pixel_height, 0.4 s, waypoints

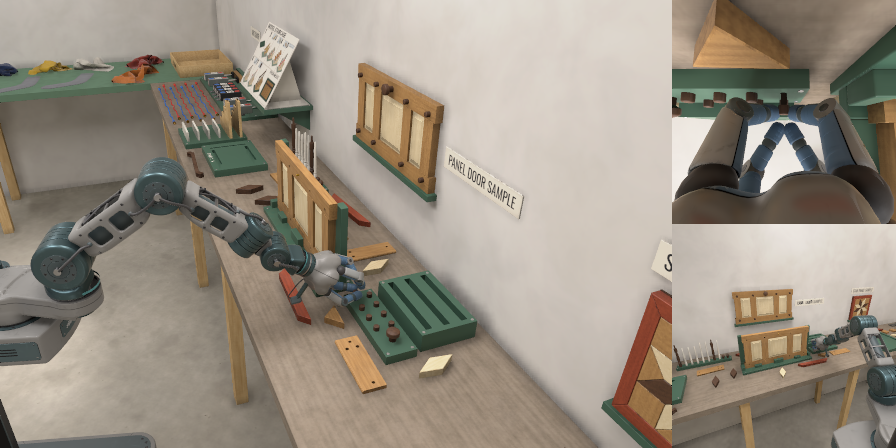R 67 822 1157, 76 57 30, 12 -58 81, 14, tips 0 -20 157, 19 0 157, 0 13 154, -11 0 153. Base. Camera 888, 1 49 87, 100 -2 0

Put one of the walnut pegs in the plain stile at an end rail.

R350274098514509512486t500506498i491500496m500499500r500500500 B500500500
